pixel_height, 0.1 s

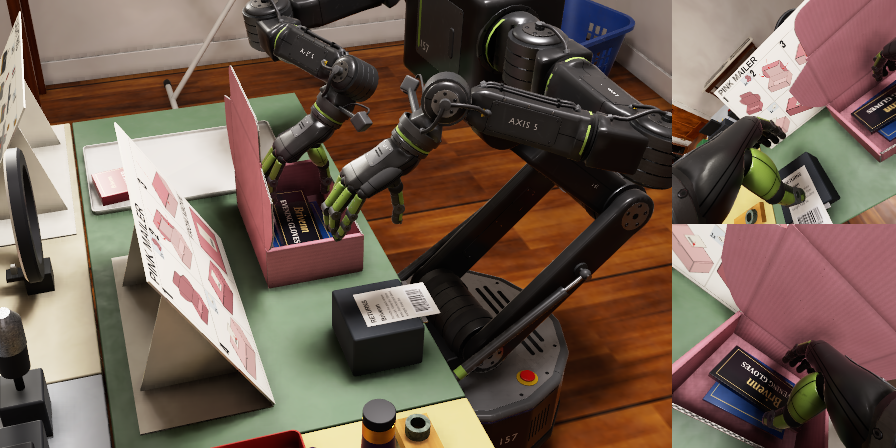R -67 890 1359, 0 100 -1, -96 0 -29, 80, tips 15 0 124, 21 94 125, 4 96 125, -13 92 122, -28 93 108. L 43 785 1122, -1 100 -1, 97 1 23, 80, tips 15 1 124, 21 -94 126, 4 -94 125, -12 -95 122, -28 -95 107. Base. Camera 984, 0 58 82, 100 0 0

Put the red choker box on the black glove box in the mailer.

R292165112500500500516t500487498i500511499m500511499r500513499l500509496 L364219199500500500500t500500500i500500500m500500500r500500500l500500500 B500500500
